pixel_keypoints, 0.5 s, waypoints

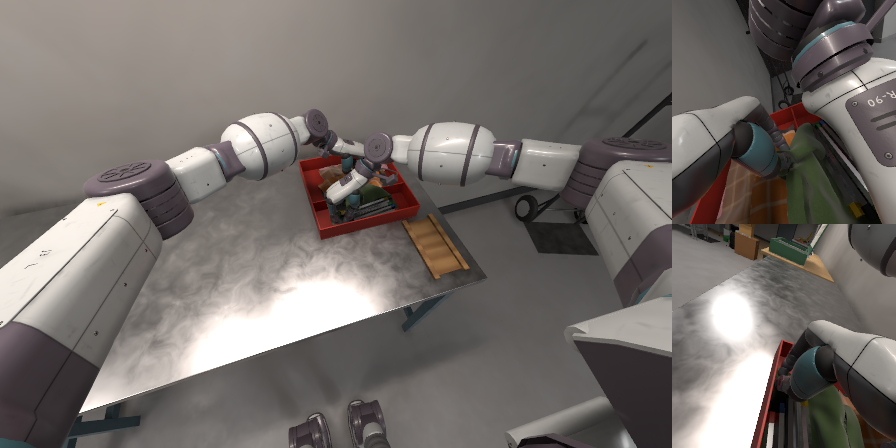R 21 -13 773, 2 73 69, -99 13 -10, 0, tips 23 49 152, 26 68 154, 9 55 78. L 81 -158 841, 20 67 71, -91 39 -11, 0, tips 20 -48 151, 25 -66 153, 8 -56 79. Base. Head -14 54. Camera 674, 0 -58 -81

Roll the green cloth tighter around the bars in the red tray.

R504444482507490485501491485t503527488i504473487m500499500 L516387498t505472488i505526488m500500500 B500500500 E501500
